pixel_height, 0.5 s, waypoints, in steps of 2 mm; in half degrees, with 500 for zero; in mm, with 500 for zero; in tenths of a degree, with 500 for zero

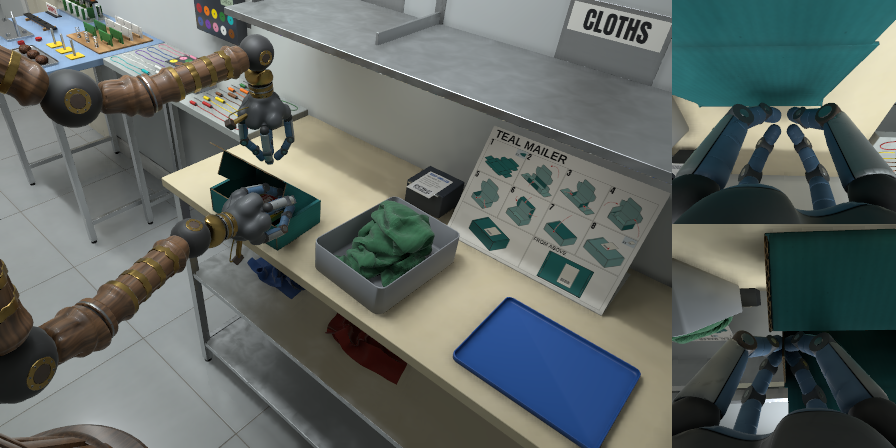R -89 756 1051, 64 19 74, -43 -71 56, 4, tips 0 -12 177, 11 1 176, 1 11 178, -11 0 177. L -148 727 1232, 7 100 7, -99 7 -7, 20, tips 0 20 179, 19 0 178, 0 -20 179, -19 0 179. Base. Camera 1733, 2 61 79, 100 -4 0

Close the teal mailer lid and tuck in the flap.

R286203488500500500496t501514490i474498481m495468475r522512484 L283170493499500501501t500500500i500500500m500500500r500500500 B500500500
